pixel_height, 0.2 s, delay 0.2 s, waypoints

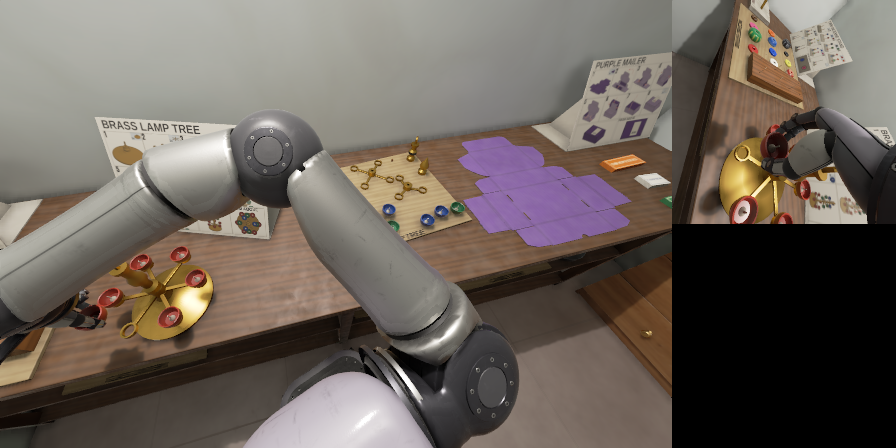R -410 389 94, 1 100 0, -91 1 42, 33, tips 13 15 105, 20 61 106, 5 61 105, -8 36 47. Base. Head -31 54. Camera 556, 0 81 59, 100 0 0

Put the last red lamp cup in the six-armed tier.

R109323112500500501486t501512498i499495499m500494498r500500500 B500499500
